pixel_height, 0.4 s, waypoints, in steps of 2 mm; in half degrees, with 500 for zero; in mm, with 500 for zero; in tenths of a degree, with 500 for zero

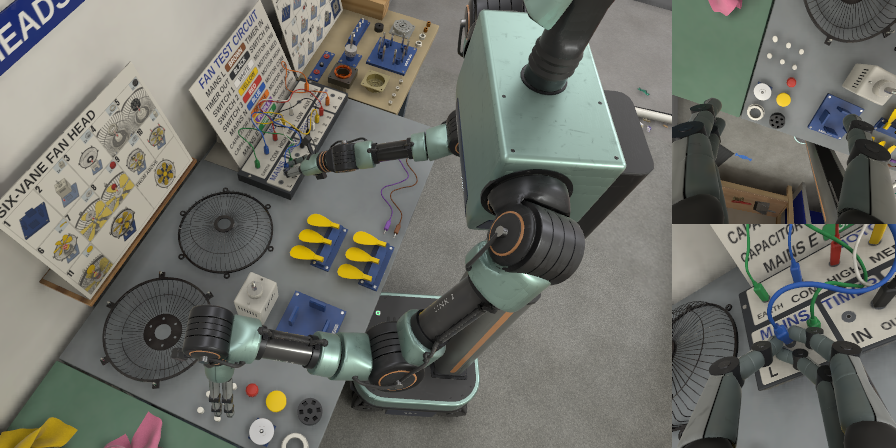R -84 1200 901, -68 66 32, 61 27 74, 0, tips 0 -10 145, 12 12 146, -12 -3 143. L -162 991 249, 0 100 0, 5 0 100, 126, tips 0 75 145, 12 -74 147, -12 -74 147. Base. Camera 2070, 4 86 51, 100 -5 0

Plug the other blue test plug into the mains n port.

R289171429500500500500t500518490i500478489m500494496 L229371540 B500500500
